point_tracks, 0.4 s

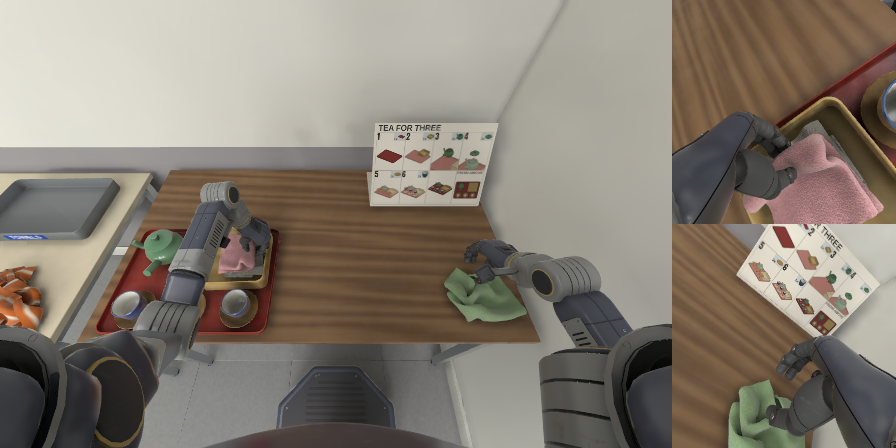R 354 116 646, 0 58 82, 0 -82 58, 40, tips 14 19 124, 24 74 125, 6 74 126, -10 41 66, -22 39 59. L -266 80 792, -44 53 72, -90 -23 -38, 6, tips 15 -37 124, 24 -58 125, 6 -58 124, -10 -43 56, -22 -42 51. Base. Head 0 54. Camera 766, 0 -58 -81
0: (498.2, 244.4, 0.548)
1: (477.4, 279.4, 0.629)
2: (470.0, 257.8, 0.663)
3: (0.014, 0.019, 0.124)
4: (0.024, 0.074, 0.125)
5: (0.006, 0.074, 0.126)
6: (-0.010, 0.041, 0.066)
7: (-0.022, 0.039, 0.059)
10: (258.8, 228.9, 0.706)
11: (245.9, 247.8, 0.787)
12: (254.5, 249.4, 0.797)
13: (0.015, -0.037, 0.124)
14: (0.024, -0.058, 0.125)
15: (0.006, -0.058, 0.124)
16: (-0.010, -0.043, 0.056)
17: (-0.022, -0.042, 0.051)
base: (0.000, 0.000, 0.000)
head: (-0.002, 0.951)

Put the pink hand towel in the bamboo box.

0: (498.3, 244.4, 0.548)
1: (477.4, 279.4, 0.628)
2: (470.0, 257.8, 0.663)
3: (0.015, 0.019, 0.124)
5: (0.006, 0.074, 0.125)
7: (-0.021, 0.039, 0.059)
10: (260.6, 229.0, 0.706)
11: (247.8, 247.9, 0.788)
12: (254.3, 249.1, 0.796)
13: (0.018, -0.059, 0.116)
14: (0.022, -0.049, 0.122)
15: (0.006, -0.048, 0.120)
